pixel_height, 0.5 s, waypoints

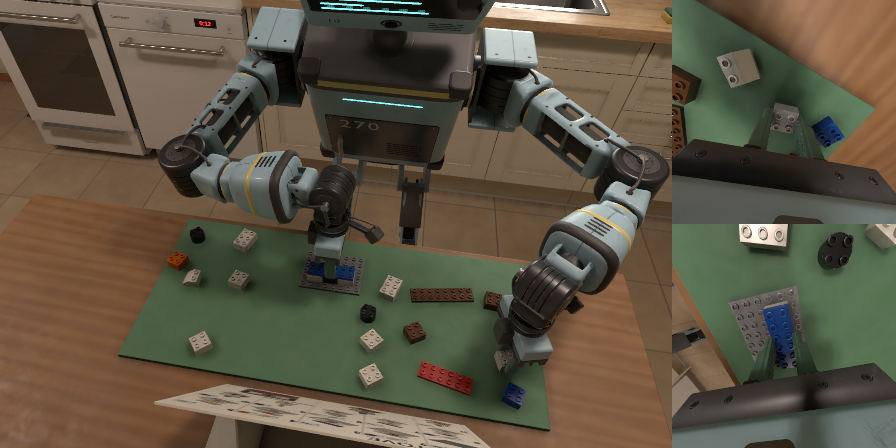R 1 789 634, 0 100 0, -17 0 -99, 25. L 323 812 443, 0 100 0, 9 0 -100, 31. Base. Camera 843, 1 72 69, 100 -1 0

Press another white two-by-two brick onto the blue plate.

R331265057501500500515 L482336052500504500485 B500500500
